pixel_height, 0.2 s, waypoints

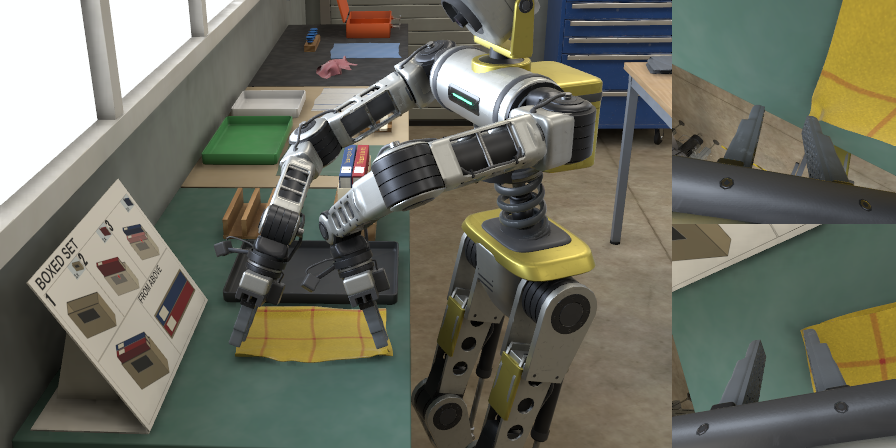R -189 774 1272, -37 88 -29, 7 34 94, 38. L 58 774 1257, 31 89 -34, 7 34 94, 37. Base. Camera 826, -1 40 91, 100 3 0

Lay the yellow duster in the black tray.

R239314073510500499500 L377316072510502508500 B500500500
